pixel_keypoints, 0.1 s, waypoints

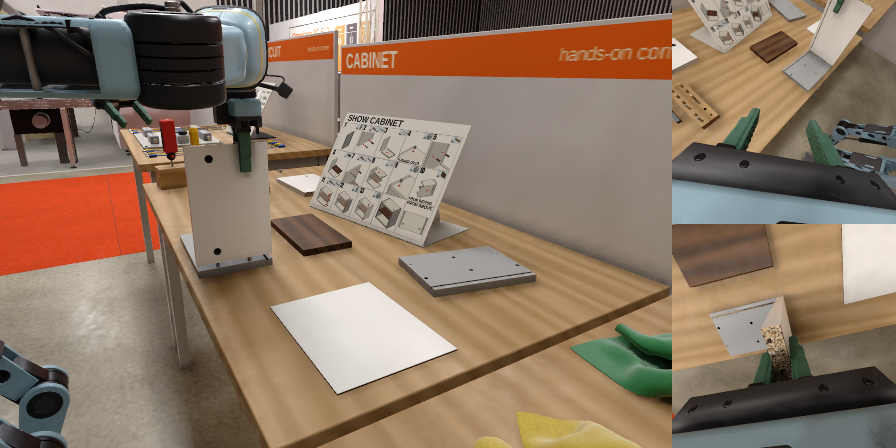R -174 -112 813, 0 94 34, 46 30 -83, 16. L -531 -273 1143, 66 73 -15, -50 29 -82, 66. Base. Camera 1139, 1 -94 -33

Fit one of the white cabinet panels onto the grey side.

R403312500404407507411414493 L273299499285347500314343500 B500500500
